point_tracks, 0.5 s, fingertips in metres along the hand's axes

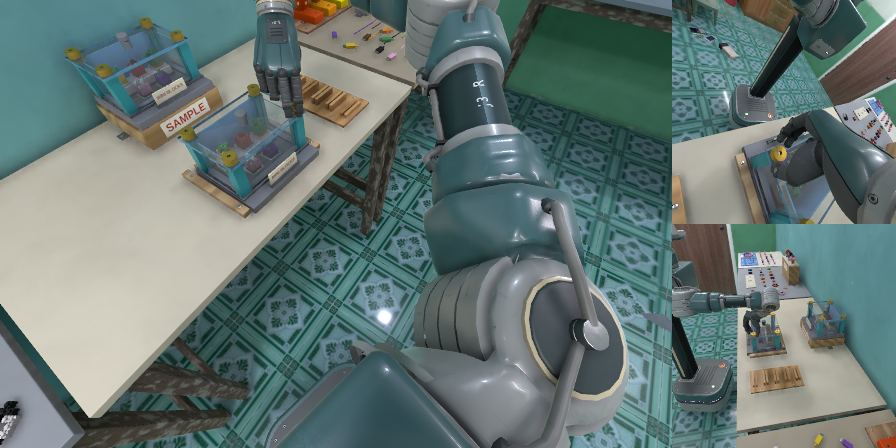R -82 -232 546, -1 55 83, 9 83 -55, 30, tips 15 24 125, 24 69 125, 6 69 125, -10 40 66, -21 39 59. Base. Head -41 57. Camera 455, 0 -54 -84
0: (283.9, 34.0, 0.446)
1: (292.5, 95.2, 0.560)
2: (292.7, 110.8, 0.533)
3 thumb: (0.015, 0.024, 0.125)
4 index: (0.024, 0.069, 0.125)
5 middle: (0.006, 0.069, 0.125)
6 ring: (-0.010, 0.040, 0.066)
7 little: (-0.021, 0.039, 0.059)
base: (0.000, 0.000, 0.000)
head: (-0.714, 0.991)

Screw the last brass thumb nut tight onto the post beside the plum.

0: (284.2, 35.2, 0.448)
1: (286.3, 97.4, 0.559)
2: (300.4, 109.9, 0.537)
4 index: (0.024, 0.068, 0.125)
5 middle: (0.006, 0.069, 0.126)
